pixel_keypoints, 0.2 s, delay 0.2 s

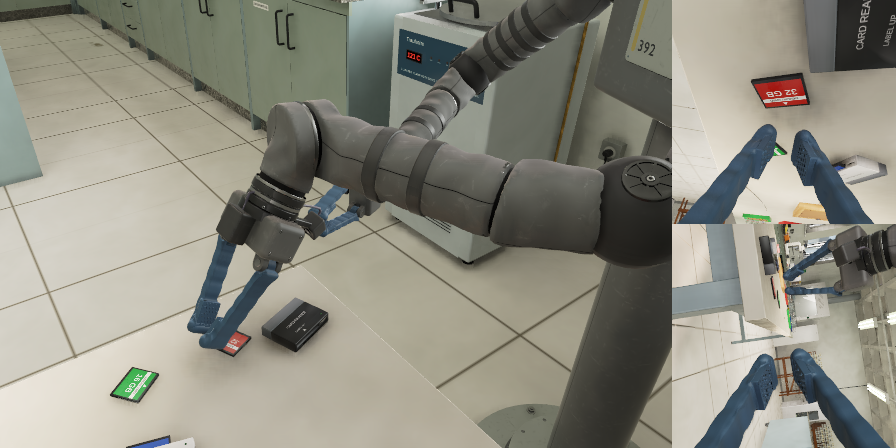R -26 -5 887, -56 46 -69, 0 -83 -55, 14. L -149 124 643, -46 88 14, 61 43 -67, 16. Camera 492, -1 -84 -54

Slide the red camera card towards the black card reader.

R545496432491551444490525444 L407517515382670501362651492
